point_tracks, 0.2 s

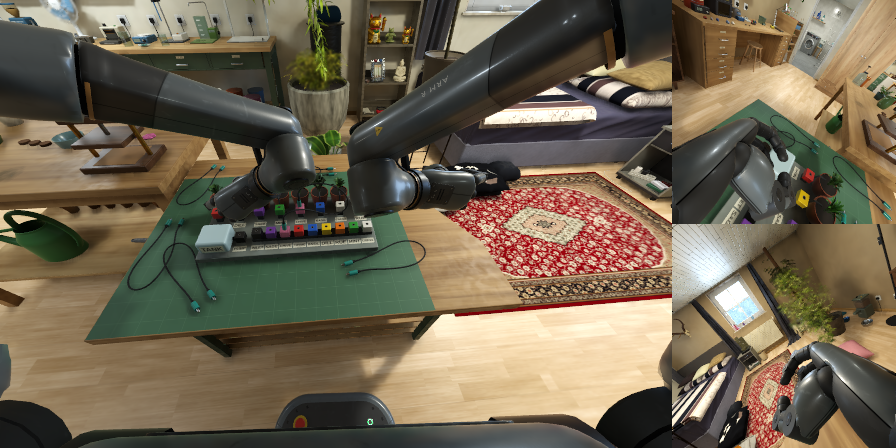R 233 -101 449, 41 -38 83, 90 34 -29, 5, tips 17 31 107, 25 62 109, 6 44 75, -13 40 66. L -241 -66 513, -45 -14 88, 69 -69 24, 5, tips 17 -31 108, 25 -61 109, 6 -44 75, -13 -40 66. Base. Head -1 47. Camera 526, 0 -68 -74
0: (452.3, 187.6, 0.350)
1: (444.4, 170.9, 0.453)
2: (457.7, 174.4, 0.445)
3: (0.017, 0.031, 0.107)
4: (0.025, 0.062, 0.109)
5: (0.006, 0.044, 0.075)
6: (-0.013, 0.040, 0.066)
10: (231.6, 196.2, 0.407)
11: (234.1, 190.7, 0.516)
12: (225.2, 198.0, 0.510)
13: (0.017, -0.031, 0.108)
14: (0.025, -0.061, 0.109)
15: (0.006, -0.044, 0.075)
16: (-0.013, -0.040, 0.066)
base: (0.000, 0.000, 0.000)
head: (-0.026, 0.828)

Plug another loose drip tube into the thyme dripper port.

0: (452.2, 187.6, 0.350)
1: (444.4, 170.9, 0.453)
2: (457.7, 174.3, 0.445)
10: (232.4, 188.1, 0.409)
11: (235.5, 185.2, 0.520)
12: (228.2, 193.5, 0.515)
15: (0.006, -0.044, 0.074)
